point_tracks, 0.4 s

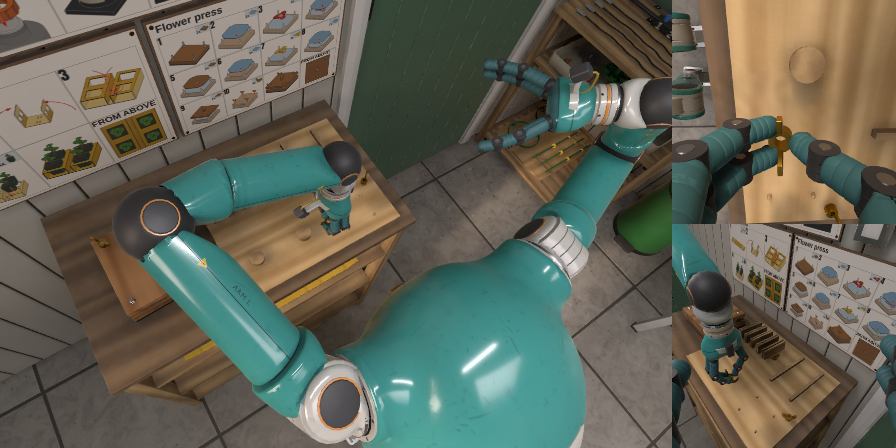R 252 -193 683, -95 -7 31, 17 -94 30, 126, tips 0 -75 146, 12 74 147, -12 74 147. L -16 -12 896, -10 37 92, -50 -82 28, 6, tips 0 12 145, 12 -12 146, -12 -10 146. Base. Camera 892, 10 -43 -89
0: (571.2, 103.8, 0.646)
1: (486.3, 144.3, 0.661)
2: (491.3, 68.1, 0.705)
3: (0.000, -0.075, 0.146)
4: (0.012, 0.074, 0.147)
5: (-0.012, 0.074, 0.147)
10: (332.6, 193.1, 0.785)
11: (324.5, 212.6, 0.899)
12: (330.5, 222.6, 0.892)
13: (0.000, 0.012, 0.145)
14: (0.012, -0.012, 0.146)
15: (-0.012, -0.010, 0.146)
base: (0.000, 0.000, 0.000)

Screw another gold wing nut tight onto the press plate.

0: (571.1, 103.9, 0.646)
1: (486.1, 144.4, 0.661)
2: (491.2, 68.2, 0.705)
10: (276.2, 209.1, 0.726)
11: (274.1, 223.0, 0.842)
12: (277.8, 231.9, 0.838)
13: (0.000, 0.003, 0.141)
14: (0.012, -0.004, 0.143)
15: (-0.012, -0.004, 0.144)
